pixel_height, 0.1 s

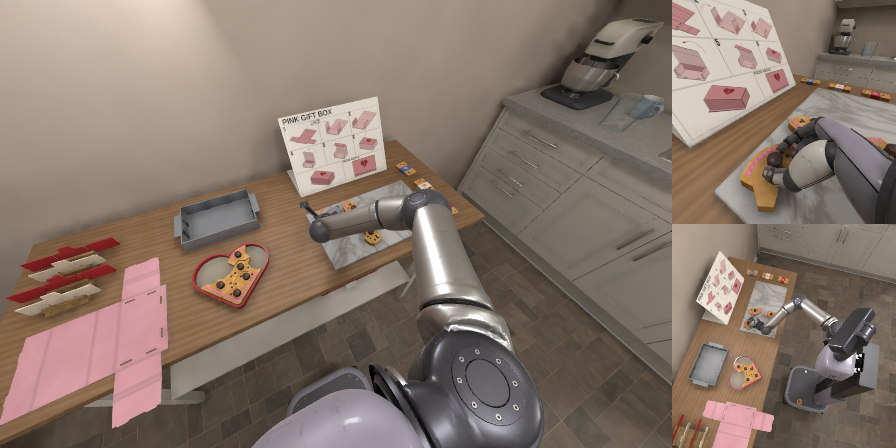R -39 623 538, -41 71 58, 82 0 57, 15, tips 13 20 104, 13 59 105, 5 36 62, -8 34 55. Base. Camera 663, 0 79 62, 100 0 0

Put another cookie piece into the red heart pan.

R325213036500500500496t500503500i500497500m500500500r500500500 B500500500
